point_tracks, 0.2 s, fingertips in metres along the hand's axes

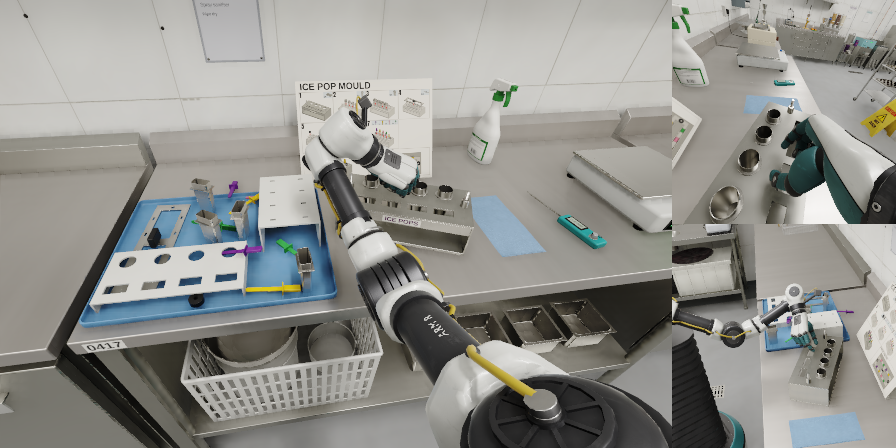R 148 -93 776, 15 41 90, 97 14 -22, 22, tips 15 21 124, 15 72 125, 6 43 74, -9 40 66, -21 40 60. Base. Head -38 39. Camera 1468, 2 -76 -65
0: (398.8, 153.7, 0.668)
1: (388.4, 183.0, 0.780)
2: (406.3, 185.0, 0.771)
3 thumb: (0.015, 0.021, 0.124)
4 index: (0.015, 0.072, 0.125)
5 middle: (0.006, 0.043, 0.074)
6 ring: (-0.009, 0.040, 0.066)
7 little: (-0.021, 0.040, 0.060)
base: (0.000, 0.000, 0.000)
head: (-0.672, 0.677)

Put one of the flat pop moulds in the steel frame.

0: (374.6, 154.9, 0.660)
1: (363.9, 186.0, 0.770)
2: (382.0, 186.0, 0.766)
3 thumb: (0.015, 0.020, 0.124)
4 index: (0.015, 0.073, 0.125)
5 middle: (0.006, 0.043, 0.075)
6 ring: (-0.009, 0.040, 0.065)
7 little: (-0.021, 0.039, 0.059)
base: (0.000, 0.000, 0.001)
